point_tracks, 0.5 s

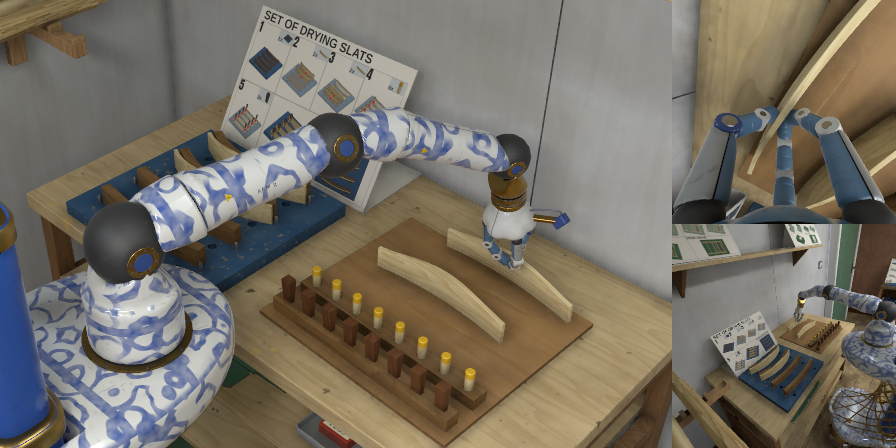R 314 63 1879, 13 69 71, -73 55 -40, 4, tips 0 -16 147, 6 4 146, -5 4 146. Base. Camera 1240, 2 -80 -60
0: (508.2, 211.4, 1.793)
1: (513.6, 254.0, 1.884)
2: (504.7, 261.6, 1.874)
3: (0.000, -0.016, 0.147)
4: (0.006, 0.004, 0.146)
5: (-0.005, 0.004, 0.146)
base: (0.000, 0.000, 0.000)

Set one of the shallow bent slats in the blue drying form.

0: (508.3, 173.2, 1.749)
1: (512.4, 219.3, 1.839)
2: (505.2, 225.8, 1.830)
3: (0.000, -0.006, 0.142)
4: (-0.004, -0.003, 0.140)
5: (0.006, -0.003, 0.139)
